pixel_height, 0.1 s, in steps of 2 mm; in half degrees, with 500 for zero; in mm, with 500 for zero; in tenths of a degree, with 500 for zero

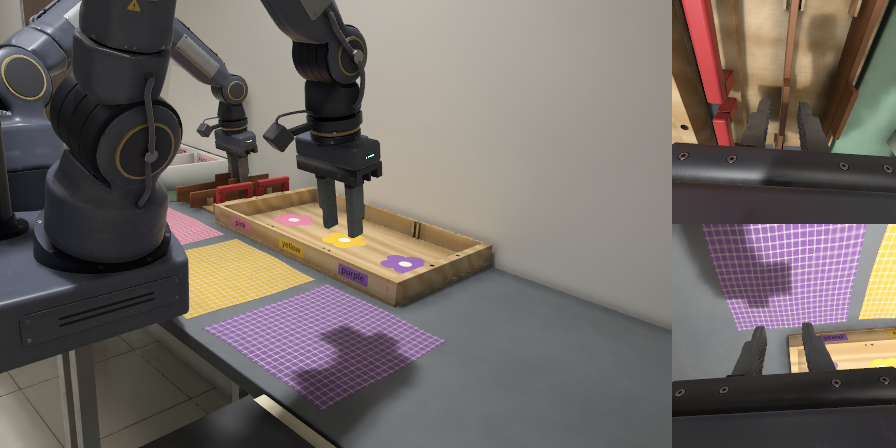R 24 239 728, 14 98 14, -71 0 71, 36. L -217 351 1371, 10 99 10, -71 0 71, 28. Base. Camera 1192, 2 31 95, 100 -6 0

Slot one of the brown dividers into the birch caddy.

L239186410500500500472 B500500500
